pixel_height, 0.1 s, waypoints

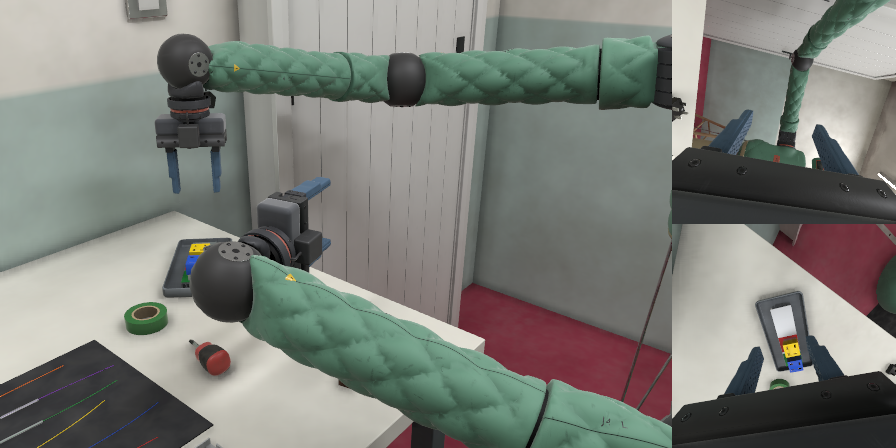R -244 372 1006, 0 100 -4, 100 1 8, 58. L -23 332 777, 45 0 89, 0 -100 0, 80. Camera 516, 0 41 91, 100 0 0

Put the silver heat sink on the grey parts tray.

done
